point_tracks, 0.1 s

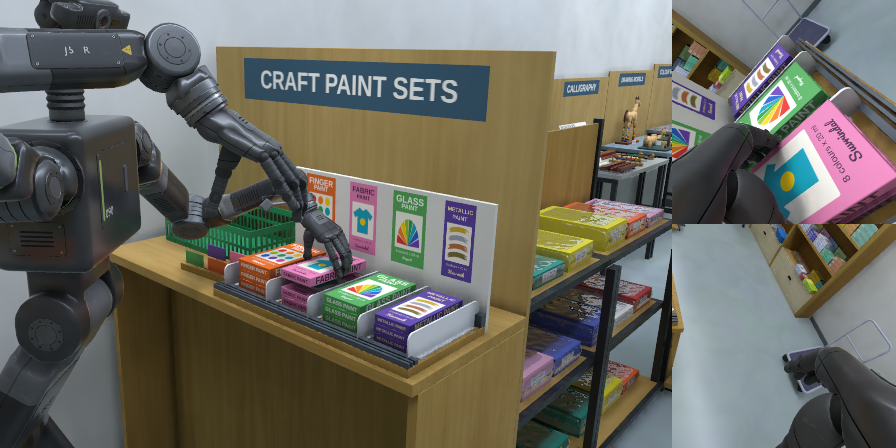R -109 -20 863, -2 96 26, 100 2 -3, 96, tips 15 -12 123, 21 106 124, 4 106 125, -13 107 122, -28 104 102. L -31 103 1564, 8 93 35, -73 -19 66, 96, tips 16 8 124, 21 -104 124, 4 -102 125, -13 -103 122, -28 -98 106. Base. Camera 613, 2 -97 -26
0: (252.3, 118.6, 0.831)
1: (211.0, 207.3, 0.864)
2: (296.7, 209.4, 0.861)
3: (0.015, -0.012, 0.123)
4: (0.021, 0.106, 0.124)
5: (0.004, 0.106, 0.125)
6: (-0.013, 0.107, 0.122)
7: (-0.028, 0.104, 0.102)
10: (318.2, 219.3, 1.522)
11: (305.8, 259.9, 1.603)
12: (340.0, 270.8, 1.526)
13: (0.016, 0.008, 0.124)
14: (0.021, -0.104, 0.124)
15: (0.004, -0.102, 0.125)
16: (-0.013, -0.103, 0.122)
17: (-0.028, -0.098, 0.106)
base: (0.000, 0.000, 0.000)

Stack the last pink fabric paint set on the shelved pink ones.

0: (252.1, 118.6, 0.831)
1: (210.9, 207.4, 0.864)
2: (296.6, 209.4, 0.861)
10: (317.5, 225.7, 1.523)
11: (308.0, 266.4, 1.600)
12: (337.9, 276.0, 1.533)
13: (0.016, -0.014, 0.127)
14: (0.021, -0.092, 0.128)
15: (0.004, -0.097, 0.126)
16: (-0.013, -0.099, 0.122)
